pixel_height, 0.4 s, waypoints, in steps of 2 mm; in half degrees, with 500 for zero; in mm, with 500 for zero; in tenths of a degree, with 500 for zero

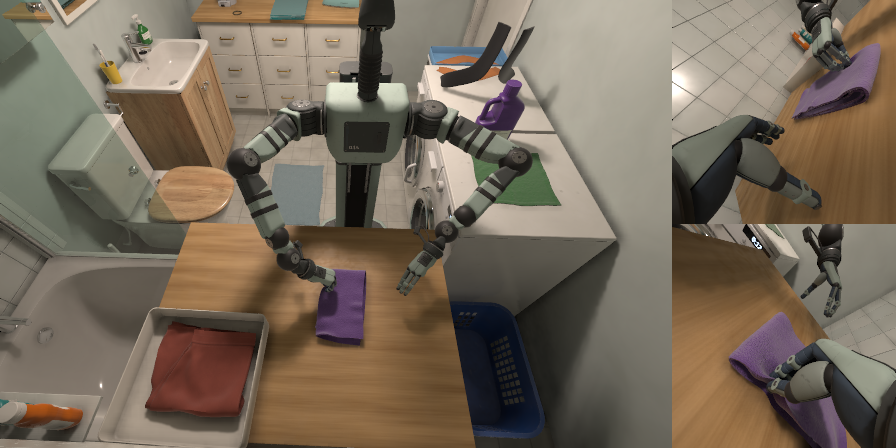R -29 976 454, 7 100 -1, 99 -7 -12, 0, tips 13 30 105, 18 41 105, 4 41 105, -11 39 103. L 230 935 443, -26 92 -29, 62 39 68, 81, tips 13 10 103, 17 -88 104, 4 -90 106, -11 -91 102. Base. Camera 1821, 0 81 58, 100 0 0

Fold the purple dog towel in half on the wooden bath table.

R327283423t507544470i496473483m501487492r500499500 L406280443500500500499t500500500i500499500m500500500r500501500 B500500500
